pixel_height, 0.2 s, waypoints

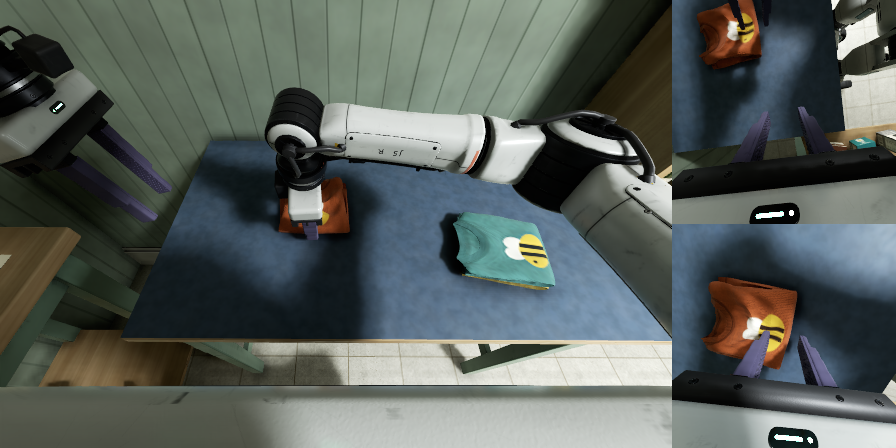R -50 431 314, -2 98 18, 7 18 -98, 49. L -288 309 268, 26 97 0, -1 0 -100, 48. Base. Head 0 54. Camera 480, 0 81 58, 100 0 0

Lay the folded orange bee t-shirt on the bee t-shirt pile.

R311224037497500499500 L152198171 B500500500
